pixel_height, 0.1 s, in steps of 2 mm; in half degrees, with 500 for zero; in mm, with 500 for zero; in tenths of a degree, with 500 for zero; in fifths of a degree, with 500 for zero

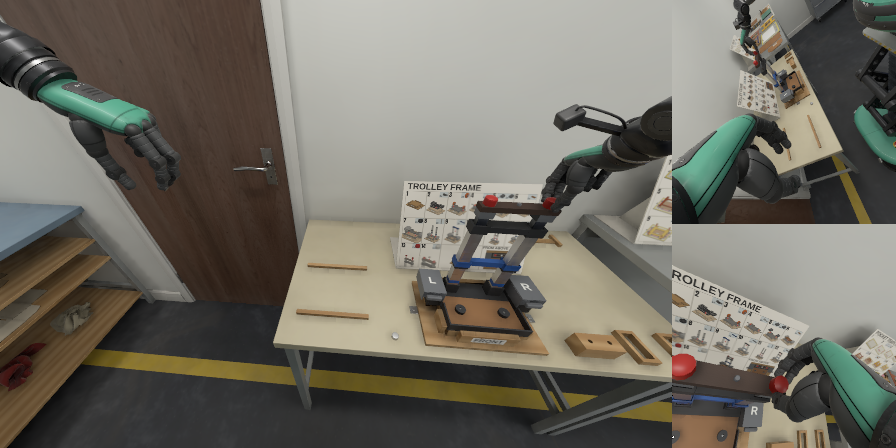R 450 254 392, -2 100 0, 44 1 90, 16, tips 14 31 124, 24 63 125, 6 61 124, -10 40 60, -21 40 54. L -300 163 319, 0 100 0, -100 0 -8, 38, tips 15 -20 125, 24 -73 125, 7 -74 126, -10 -40 66, -21 -39 60. Base. Head 5 35. Camera 1374, 0 62 78, 100 1 0

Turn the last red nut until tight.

R553200560500561499486t502503499i499497499m500499500r500500500l500501499 L145179606t500501500r500500499l500500500 B500500500
